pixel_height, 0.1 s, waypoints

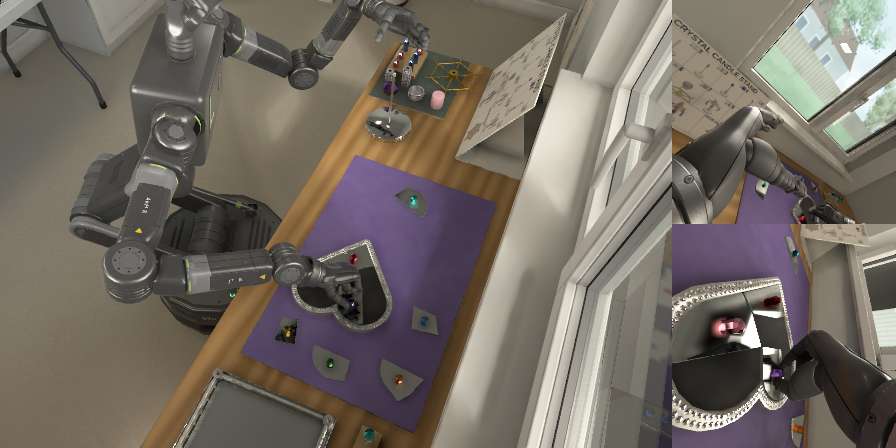R 42 1155 582, 36 85 -39, 74 -1 67, 4, tips 15 33 124, 16 58 125, 6 45 62, -10 43 56, -22 42 51. L 170 862 1161, -5 5 -100, -100 5 5, 96, tips 15 12 123, 21 -106 124, 4 -106 125, -13 -107 122, -28 -104 102. Base. Camera 1193, 1 82 57, 100 -1 0

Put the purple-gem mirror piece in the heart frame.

R349300036500500500499t500499500i500500500m500500501r500500500l501499501 L400038331500500500500 B500500500
